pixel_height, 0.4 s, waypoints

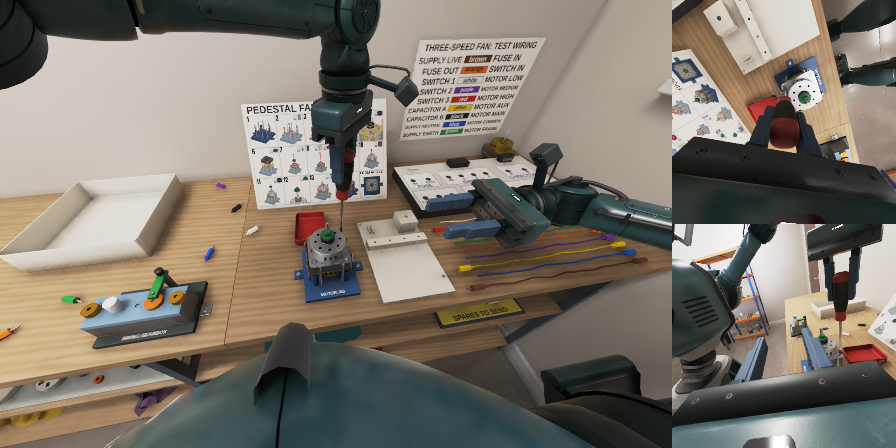R 163 232 247, -99 0 -16, -16 0 99, 48. L 13 218 351, 1 100 0, -48 0 -88, 29. Base. Head -10 45. Camera 473, 0 71 71, 100 0 0

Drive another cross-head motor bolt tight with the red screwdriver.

R443216240 L341170255499398500471 B500500500 E500500
